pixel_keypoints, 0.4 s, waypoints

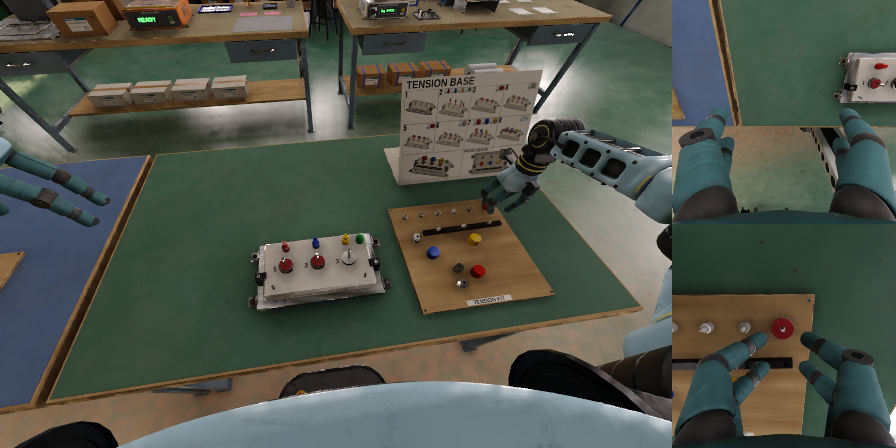R 453 -56 682, 0 58 82, 99 -11 9, 34, tips 19 -25 131, 19 25 131, -19 25 131, -19 -25 131. L -401 -15 328, 0 58 81, 99 -11 8, 112, tips 19 66 131, 19 -66 131, -19 -66 131, -19 66 131. Base. Camera 569, 0 -58 -82

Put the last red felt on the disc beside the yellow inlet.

R678434540646480535659478533t500500500i500500500m500500500r500500499 B500500500
